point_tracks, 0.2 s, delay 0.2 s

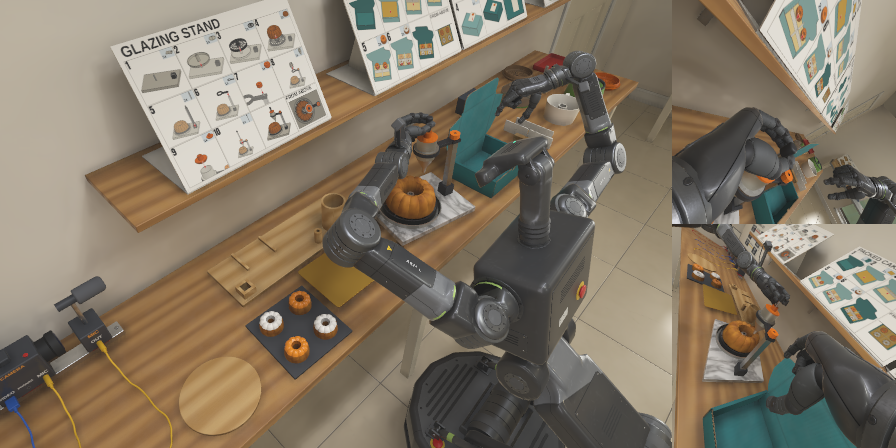R 525 -326 1349, -34 70 63, -94 -19 -29, 46, tips 14 5 124, 15 88 125, 7 44 74, -10 40 66, -21 39 60. L 258 -289 1265, 87 -35 35, 50 57 -65, 15, tips 15 -32 124, 24 -62 125, 7 -63 125, -10 -43 56, -22 -42 51. Base. Camera 987, 0 -72 -69
0: (533.9, 79.0, 1.273)
1: (518.2, 117.7, 1.359)
2: (500.1, 111.9, 1.340)
3: (0.014, 0.005, 0.124)
4: (0.015, 0.088, 0.125)
5: (0.007, 0.044, 0.074)
6: (-0.010, 0.040, 0.066)
7: (-0.021, 0.039, 0.060)
10: (391.4, 132.8, 1.223)
11: (430.3, 123.6, 1.254)
12: (422.4, 118.3, 1.277)
13: (0.015, -0.032, 0.124)
14: (0.024, -0.062, 0.125)
15: (0.007, -0.063, 0.125)
16: (-0.010, -0.043, 0.056)
17: (-0.022, -0.042, 0.051)
base: (0.000, 0.000, 0.000)

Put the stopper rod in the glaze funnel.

4: (0.015, 0.089, 0.125)
5: (0.007, 0.044, 0.073)
6: (-0.010, 0.040, 0.065)
10: (391.1, 133.4, 1.225)
11: (428.3, 122.5, 1.259)
12: (423.7, 119.4, 1.273)
13: (0.015, -0.042, 0.121)
14: (0.023, -0.056, 0.124)
15: (0.007, -0.059, 0.124)
17: (-0.021, -0.042, 0.051)
